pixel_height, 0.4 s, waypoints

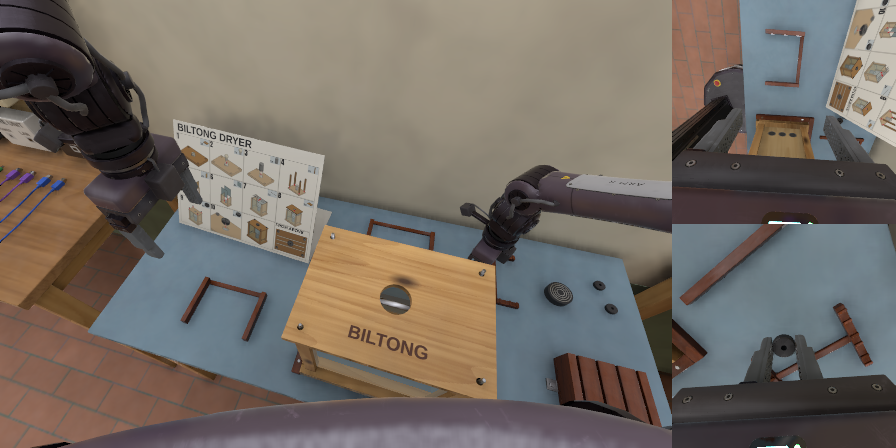R 356 686 368, 0 100 0, 70 0 72, 25. L -243 368 270, 0 100 -1, 28 0 96, 94. Base. Head -4 54. Camera 744, 0 81 58, 100 0 0

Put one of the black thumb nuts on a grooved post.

R466241184499485500475 L173221375 B500500500
